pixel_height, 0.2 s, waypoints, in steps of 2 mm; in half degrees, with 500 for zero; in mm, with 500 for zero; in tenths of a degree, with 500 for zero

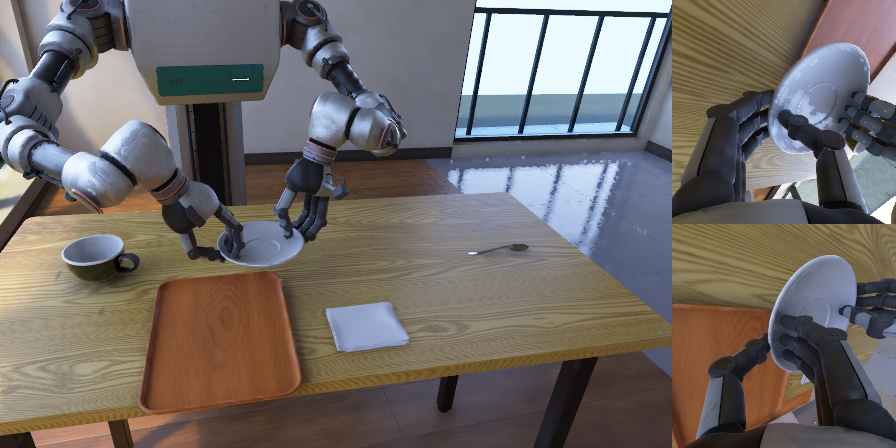R -175 451 742, 46 84 27, 73 -53 42, 3, tips 0 -19 145, 23 4 146, 0 1 145, -23 3 145. L -70 453 809, -33 91 -24, -73 -41 -55, 1, tips 0 2 141, 23 -16 146, 0 -17 146, -23 -15 146. Base. Camera 1286, 2 47 88, 100 -4 0

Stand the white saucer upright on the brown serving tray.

R206258418499506500497t500510497i500495498m500499499r500498499 L273242417499495500499t500498499i500503499m500506498r500504499 B500501500
